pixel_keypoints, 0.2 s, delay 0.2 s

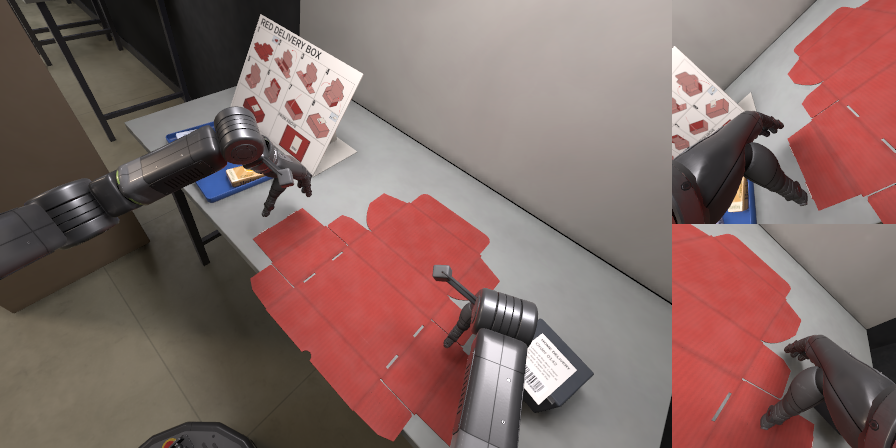R 260 204 646, -17 66 73, 70 -44 56, 96, tips 15 -12 123, 21 106 124, 4 106 125, -13 107 122, -28 104 102. L -109 -52 713, -17 66 73, -70 44 -56, 96, tips 15 12 123, 21 -106 124, 4 -106 125, -13 -107 122, -28 -104 102. Base. Camera 635, 11 -62 -78

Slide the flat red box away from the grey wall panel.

R653610523t500500500i500500500m500500500r500500500l500500500 L473435592448506585484476578 B500500500
